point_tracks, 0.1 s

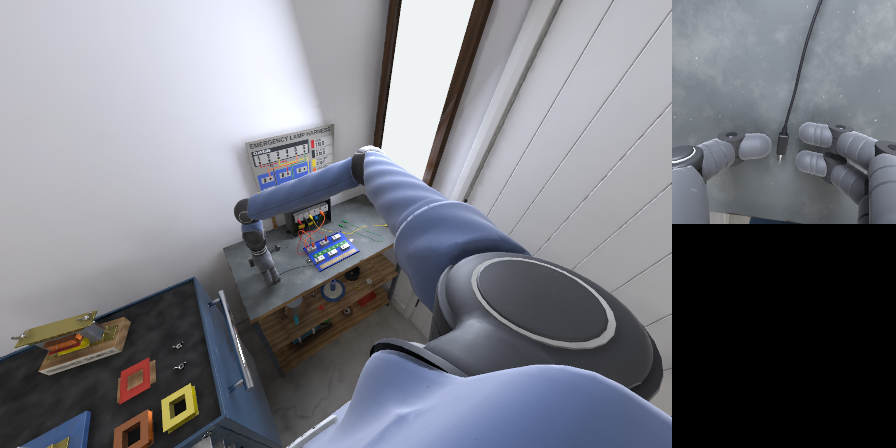R -295 237 978, 0 75 66, 63 52 -58, 25, tips 0 -24 159, 15 24 160, -15 23 160. Base. Head -41 41. Camera 1642, 0 -75 -67
0: (261.5, 259.6, 0.898)
1: (265.1, 273.9, 0.991)
2: (269.8, 280.7, 0.965)
3: (0.000, -0.024, 0.159)
4: (0.015, 0.024, 0.160)
5: (-0.015, 0.023, 0.160)
base: (0.000, 0.000, 0.000)
head: (-0.718, 0.721)

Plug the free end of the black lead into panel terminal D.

0: (262.2, 261.5, 0.905)
1: (265.8, 275.9, 0.996)
2: (269.9, 281.8, 0.973)
3: (0.000, -0.022, 0.159)
4: (0.015, 0.019, 0.160)
5: (-0.015, 0.020, 0.160)
